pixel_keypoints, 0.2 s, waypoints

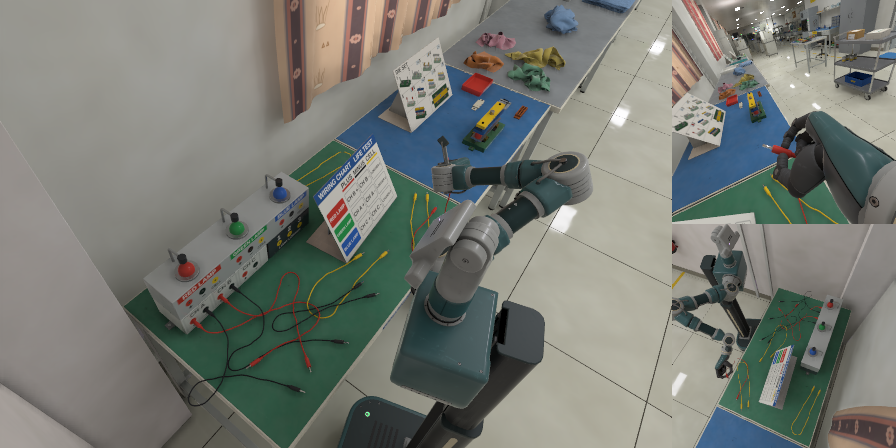R 368 -198 1424, -20 -17 96, 97 -19 17, 0, tips 19 36 106, 20 57 108, 7 45 63, -10 43 56, -22 41 51. Base. Camera 1249, 5 -65 -76

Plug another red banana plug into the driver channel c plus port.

R631405480610400479612399478t501509495i500490494m500500500r500499500l501500500 B500500500
